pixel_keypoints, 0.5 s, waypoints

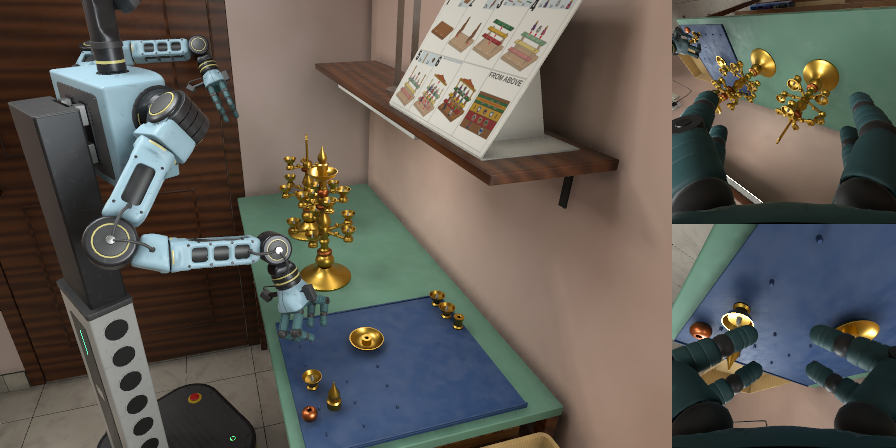R -51 247 1043, 37 89 25, 45 -41 79, 39, tips 19 -27 112, 19 27 112, -19 27 111, -19 -27 112. L -349 -366 1526, 41 91 -2, -7 5 100, 112, tips 19 66 131, 19 -66 131, -19 -66 131, -19 66 131. Base. Camera 782, -1 -89 -45

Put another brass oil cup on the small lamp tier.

R448633478461720464480697458t500499500i500501500m500500500r500500500 L377280500 B500500500
